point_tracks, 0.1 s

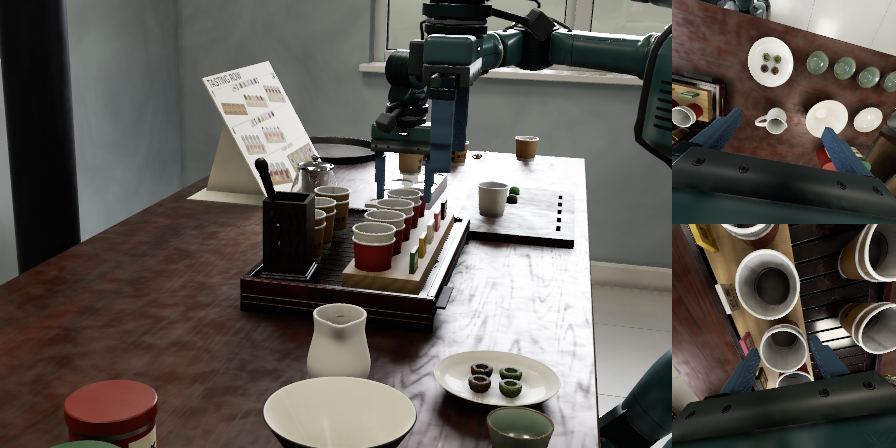R 116 -52 1483, -2 96 28, -97 -9 24, 69. L 120 -79 925, -2 96 27, -26 26 -93, 110. Base. Camera 476, 2 -96 -27
0: (405.7, 122.3, 1.449)
1: (429.1, 194.3, 1.472)
2: (377.3, 190.3, 1.493)
10: (454.5, 33.5, 0.892)
11: (438.8, 160.7, 0.864)
12: (455.7, 138.5, 0.985)
base: (0.000, 0.000, 0.000)

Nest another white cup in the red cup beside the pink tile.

0: (405.7, 122.2, 1.449)
1: (430.0, 194.3, 1.471)
2: (376.1, 190.0, 1.494)
10: (454.6, 33.7, 0.892)
11: (438.9, 160.9, 0.865)
12: (455.8, 138.7, 0.986)
